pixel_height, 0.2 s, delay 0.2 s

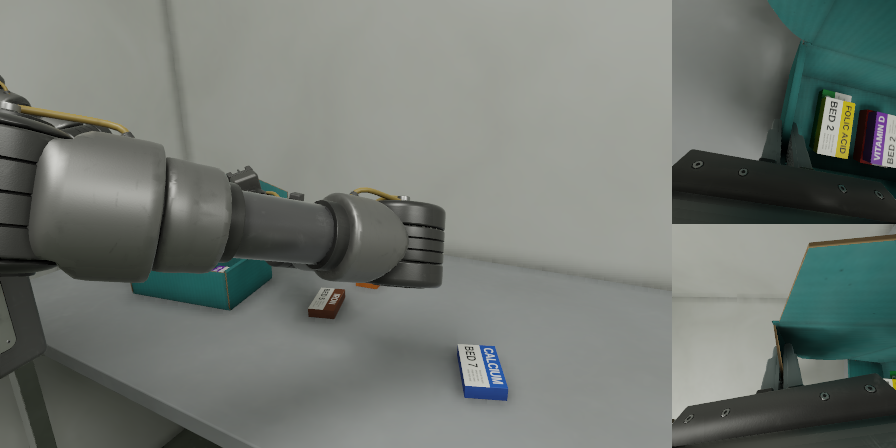R -219 178 902, -48 -19 86, 11 96 28, 2. L -424 348 908, 17 89 42, 93 0 -38, 9. Base. Camera 403, -1 29 96, 100 4 0

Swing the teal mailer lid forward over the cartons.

R232174240442500523498 L148259056500500500491 B500500500
